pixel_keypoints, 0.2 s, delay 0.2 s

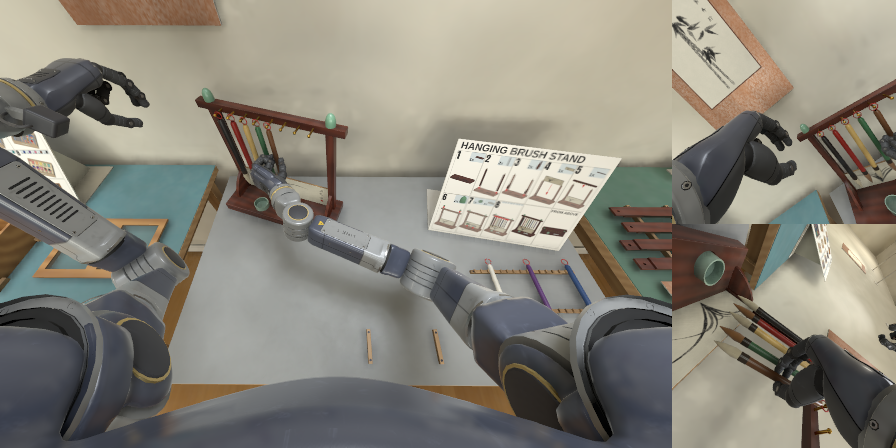R -171 -177 633, 13 -82 56, -99 -11 6, 10, tips 15 33 124, 24 58 125, 6 58 125, -10 42 59, -21 40 54. L -378 -214 423, 10 -2 100, -14 99 3, 22, tips 15 -28 125, 24 -65 125, 6 -65 126, -10 -40 66, -22 -39 60. Base. Head 0 57. Camera 674, 0 -54 -84

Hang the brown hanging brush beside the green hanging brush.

R428450512444405512437403511t501505499i500497499m500498499r500499501l500500500 L214266500299349500302312500t500500500i500500500m500500500r500500500l500500500 B500500500
